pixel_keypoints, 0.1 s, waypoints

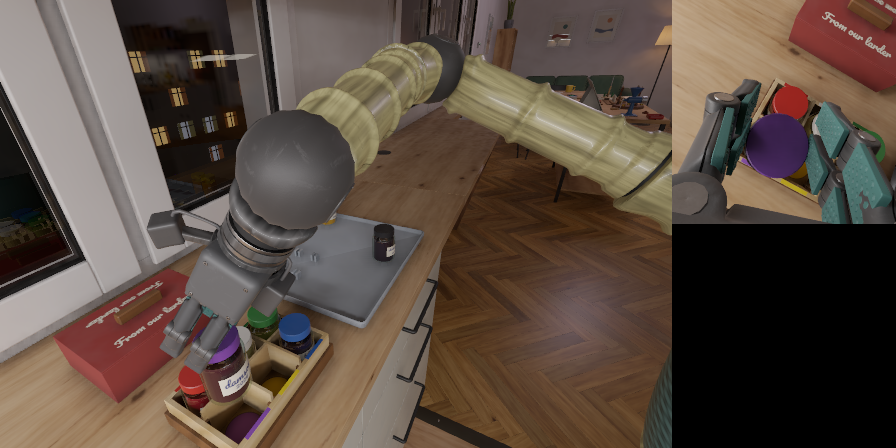R -147 117 363, -51 68 53, 27 -46 85, 49. Base. Camera 1363, -4 -89 -46

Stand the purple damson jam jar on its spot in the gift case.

R410570516356692532384639496 B500500500
